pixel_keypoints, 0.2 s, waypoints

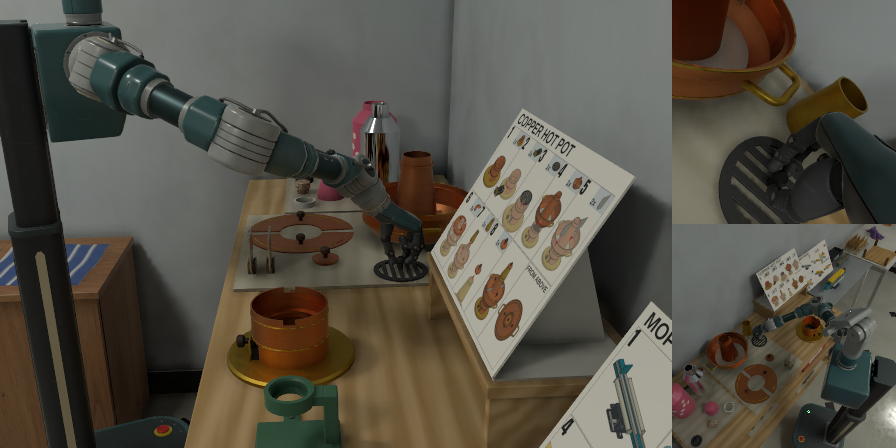R 140 72 1506, 2 94 34, 97 -10 21, 12, tips 15 30 125, 24 56 126, 6 59 126, -10 41 66, -22 39 60. Base. Camera 623, -1 -94 -34

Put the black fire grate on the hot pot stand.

R564469500560550501568548499t500505499i499497499m500499500r500500499l501500500 B500500500
